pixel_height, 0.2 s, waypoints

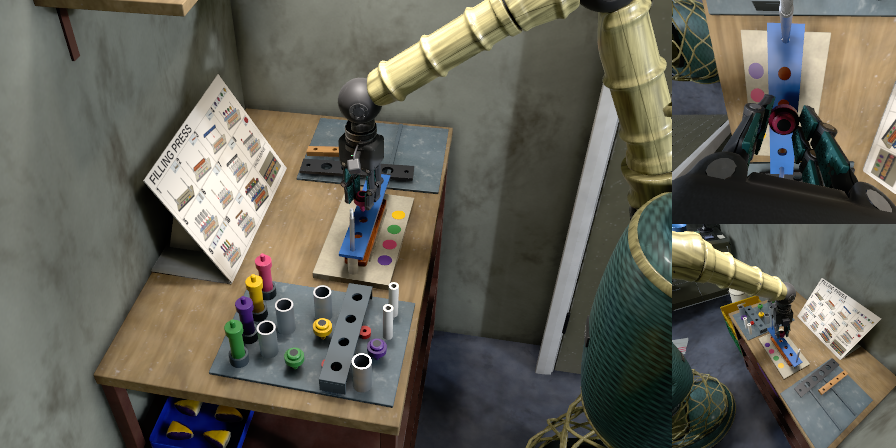R 24 984 1216, 1 100 0, -87 1 50, 35. Camera 1140, -2 66 75, 100 3 0

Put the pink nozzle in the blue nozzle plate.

R362199140500500500496
